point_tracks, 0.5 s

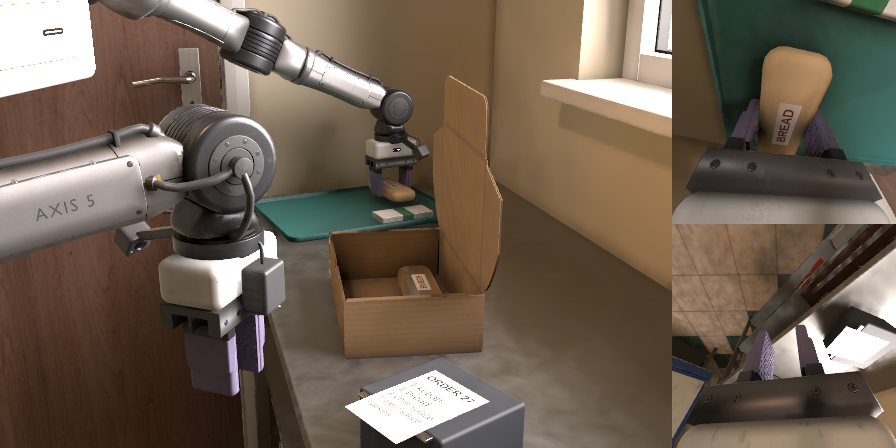R -88 115 633, 2 95 31, 40 -29 87, 30. L 116 -77 1647, 2 95 31, -93 13 -35, 53. Base. Camera 466, -2 -95 -31
0: (217.1, 223.7, 0.596)
1: (210.7, 378.2, 0.612)
2: (242.5, 350.6, 0.655)
10: (390.0, 130.5, 1.611)
11: (374.2, 188.6, 1.635)
12: (405.4, 184.5, 1.660)
base: (0.000, 0.000, 0.000)

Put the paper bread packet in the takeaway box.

0: (217.5, 223.6, 0.597)
1: (211.1, 377.8, 0.613)
2: (242.8, 350.3, 0.656)
10: (390.0, 105.9, 1.597)
11: (374.7, 164.8, 1.621)
12: (404.8, 161.2, 1.646)
